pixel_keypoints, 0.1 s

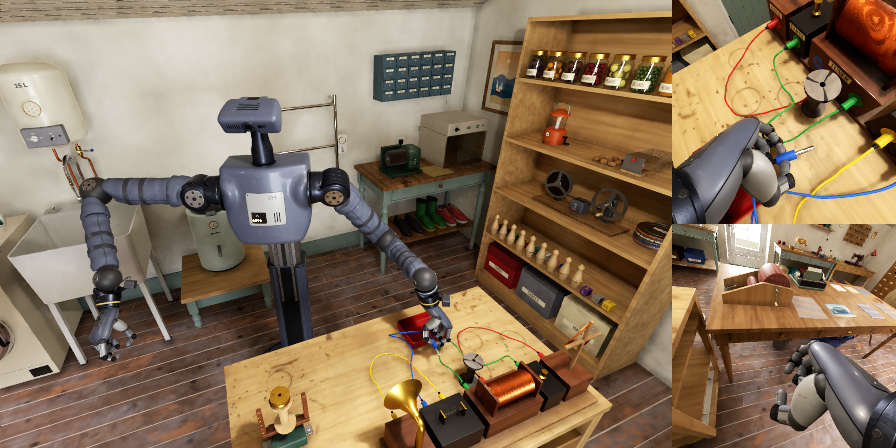R -614 374 991, 38 84 38, -24 49 -84, 14, tips 17 26 106, 18 67 108, 6 44 74, -10 40 66, -21 39 60. L 304 384 1074, -33 94 7, -90 -29 -34, 2, tips 18 -34 106, 19 -57 108, 7 -45 62, -11 -43 56, -22 -42 51. Base. Camera 1798, -4 -86 -50

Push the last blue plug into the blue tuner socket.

R263645500295681504284699496t500500500i500501499m500500500r500500501l500500500 L624624506611678501613679499t500494497i501508496m500500500r500500500l500500500 B500500500
